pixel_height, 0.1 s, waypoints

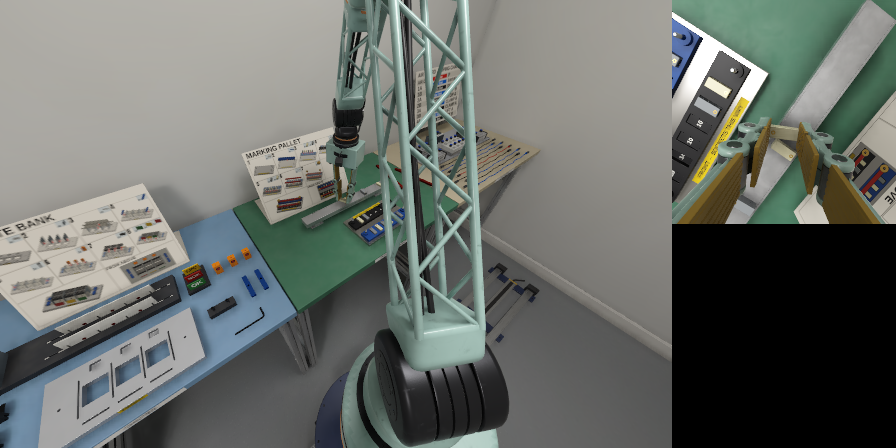R 33 621 772, 0 100 0, -89 0 46, 33. Camera 717, 0 72 70, 100 0 0

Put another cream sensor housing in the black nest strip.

R348196095500444499493
